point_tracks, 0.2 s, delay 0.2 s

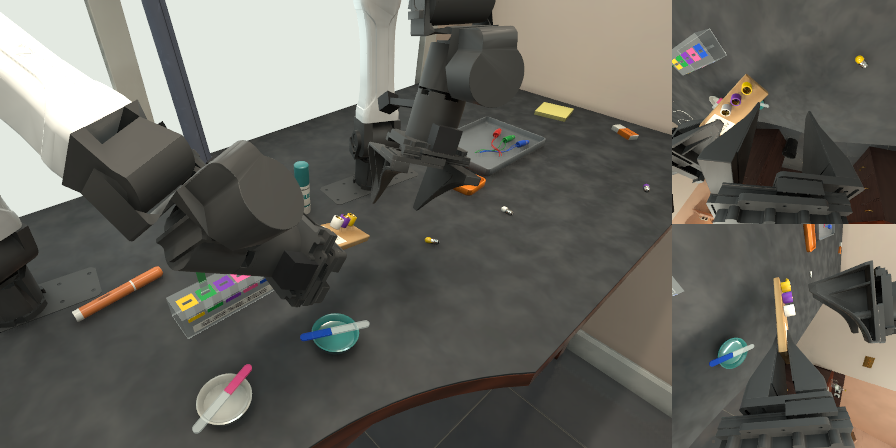R -15 14 500, 69 14 71, 45 -85 -27, 8. L 82 -35 571, -22 91 35, 96 14 25, 60. Camera 447, 0 -79 -61
0: (235.1, 219.8, 0.415)
1: (317.0, 244.7, 0.503)
2: (327.5, 224.7, 0.496)
10: (421.4, 108.2, 0.530)
11: (422.2, 201.7, 0.581)
12: (367.7, 192.5, 0.562)

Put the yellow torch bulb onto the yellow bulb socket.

0: (235.2, 219.7, 0.414)
1: (318.5, 241.8, 0.502)
2: (326.0, 227.6, 0.497)
10: (428.2, 120.9, 0.556)
11: (425.1, 200.0, 0.624)
12: (405.5, 207.1, 0.598)
